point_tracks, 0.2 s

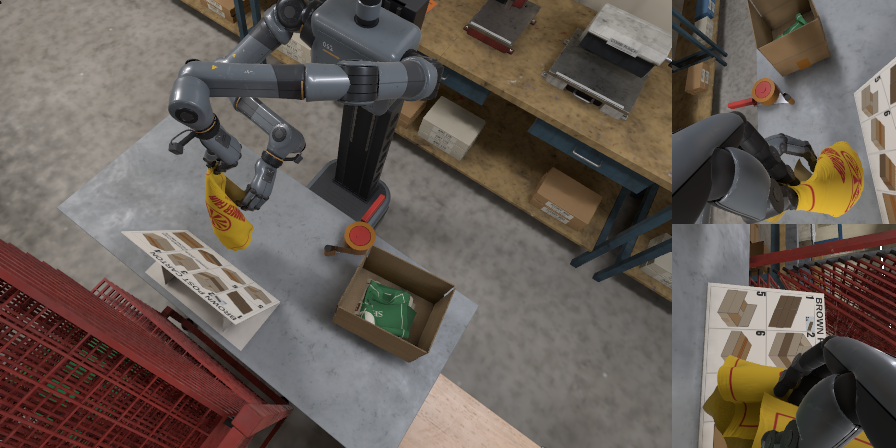R -268 -76 1194, -73 39 57, 7 86 -50, 34, tips 17 22 123, 26 72 125, 6 72 125, -15 73 121. L -301 -141 988, -49 30 82, -86 -30 -41, 0, tips 17 -40 124, 24 -51 125, 6 -46 124, -13 -48 121. Base. Camera 1299, 7 -42 -91
0: (271.8, 179.9, 1.126)
1: (246.9, 190.4, 1.207)
2: (246.1, 205.2, 1.180)
3: (0.017, 0.022, 0.123)
4: (0.026, 0.072, 0.125)
5: (0.006, 0.072, 0.125)
6: (-0.015, 0.073, 0.121)
10: (227.4, 144.6, 0.890)
11: (210.8, 165.3, 0.984)
12: (218.7, 168.1, 0.992)
13: (0.017, -0.040, 0.124)
14: (0.024, -0.051, 0.125)
15: (0.006, -0.046, 0.124)
16: (-0.013, -0.048, 0.121)
base: (0.000, 0.000, 0.000)

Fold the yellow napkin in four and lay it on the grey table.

0: (271.3, 180.4, 1.127)
1: (246.4, 190.9, 1.209)
2: (245.7, 205.6, 1.182)
3: (0.016, 0.022, 0.123)
4: (0.026, 0.072, 0.124)
5: (0.006, 0.073, 0.125)
10: (227.5, 144.5, 0.890)
11: (210.9, 165.2, 0.984)
12: (218.8, 168.0, 0.992)
13: (0.021, -0.068, 0.112)
14: (0.023, -0.033, 0.118)
15: (0.006, -0.040, 0.121)
